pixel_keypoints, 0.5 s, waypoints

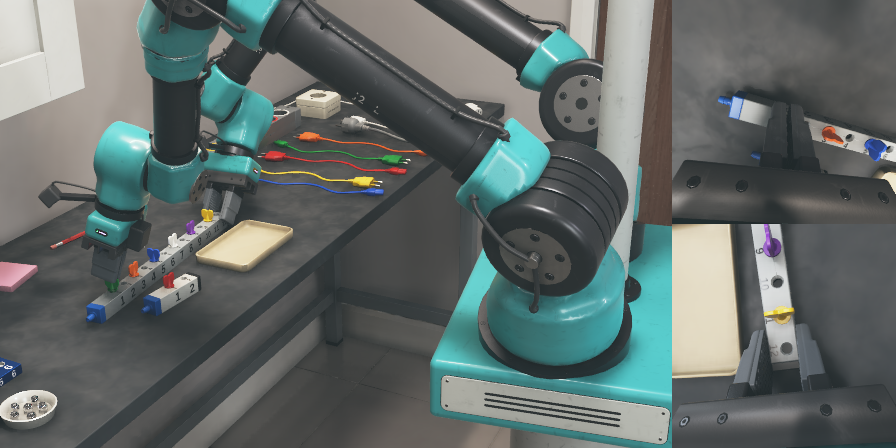R -204 -17 1777, -23 95 -21, -92 -13 37, 25. L -337 67 1505, -27 85 45, 26 -39 88, 2. Camera 714, -3 -92 -40

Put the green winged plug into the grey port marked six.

R400389500388487503377485498 L284451518268566493275572499
